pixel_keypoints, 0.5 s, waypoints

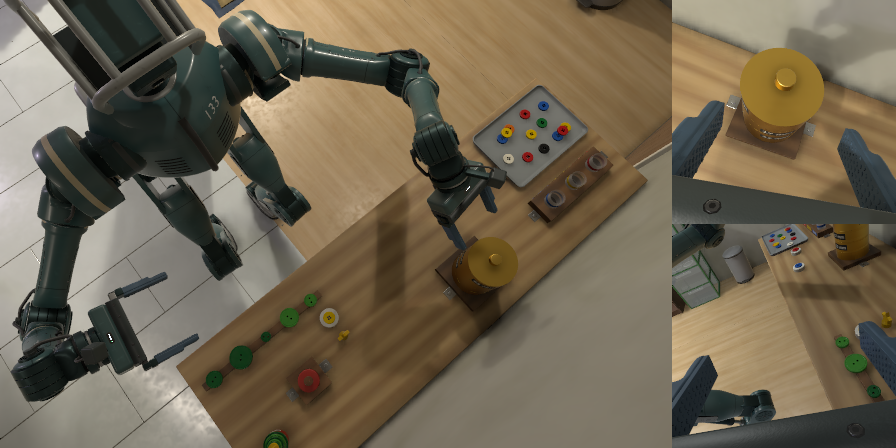R -277 146 764, 79 -38 49, 50 85 -15, 110. L 267 2 849, 50 64 58, -67 71 -21, 89. Base. Camera 1047, 0 -28 -96

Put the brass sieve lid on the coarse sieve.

R268677500 L608420490609522489650451495 B500500500
